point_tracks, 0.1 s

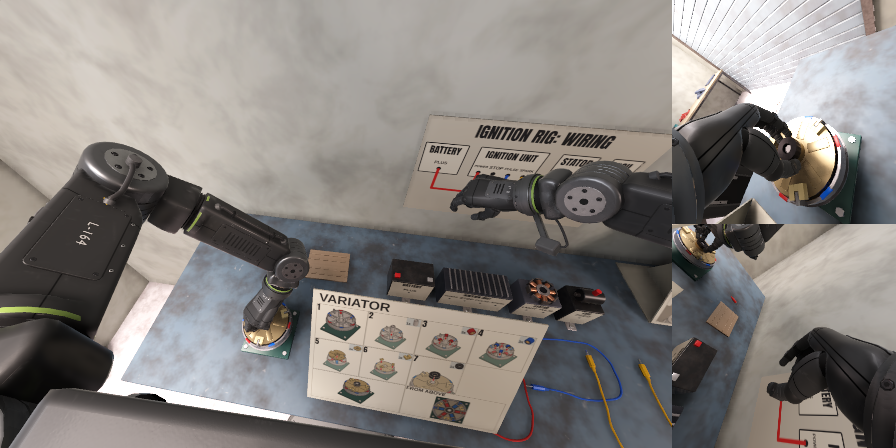R 262 -24 539, 5 28 96, -89 -42 16, 16, tips 13 19 104, 13 59 106, 5 36 62, -9 34 55, -18 33 50. L -171 224 637, 1 62 78, 75 -52 41, 30, tips 13 -18 104, 21 -61 105, 5 -60 105, -9 -35 47, -18 -35 43. Base. Camera 739, 0 -62 -78
0: (496.0, 186.9, 0.424)
1: (473.0, 214.6, 0.536)
2: (455.6, 207.3, 0.542)
3: (0.013, 0.019, 0.104)
4: (0.013, 0.059, 0.106)
5: (0.005, 0.036, 0.062)
6: (-0.009, 0.034, 0.055)
7: (-0.018, 0.033, 0.050)
10: (250.9, 296.0, 0.543)
11: (272.4, 309.8, 0.647)
12: (254.4, 323.6, 0.626)
13: (0.013, -0.018, 0.104)
14: (0.021, -0.061, 0.105)
15: (0.005, -0.060, 0.105)
16: (-0.009, -0.035, 0.047)
17: (-0.018, -0.035, 0.043)
base: (0.000, 0.000, 0.000)

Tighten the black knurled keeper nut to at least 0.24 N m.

0: (496.0, 187.0, 0.424)
1: (473.1, 214.6, 0.536)
2: (455.5, 207.3, 0.542)
10: (250.9, 296.1, 0.543)
11: (271.2, 307.1, 0.651)
12: (255.5, 326.7, 0.622)
13: (0.013, -0.015, 0.104)
14: (0.021, -0.063, 0.105)
15: (0.005, -0.063, 0.104)
16: (-0.009, -0.036, 0.047)
